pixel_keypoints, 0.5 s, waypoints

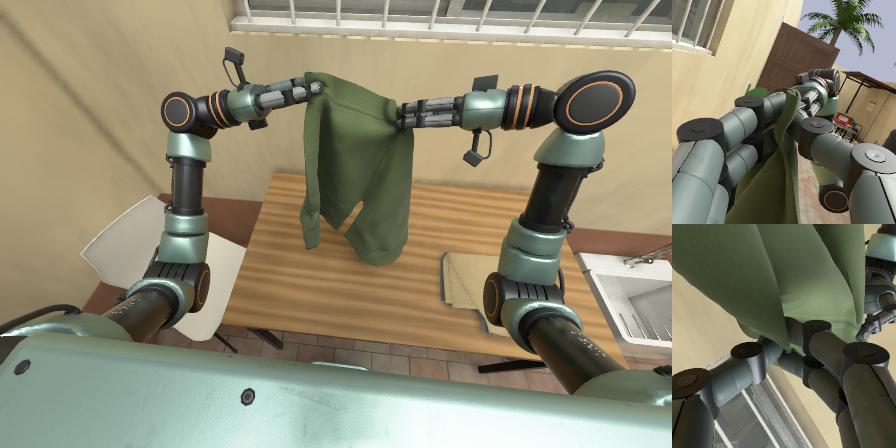R 125 -192 434, -84 -16 52, -54 31 -78, 0, tips 0 -9 145, 12 3 147, -12 2 147. L -36 -228 409, 98 -14 -16, -5 57 -82, 0, tips 0 7 146, 12 -4 147, -12 -4 147. Base. Camera 831, 0 -56 -83

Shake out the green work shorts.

R639342517571342537565341532t500524487i500480490m500481490 L415255382491250423490245419t500475485i500521489m500521489 B500500500
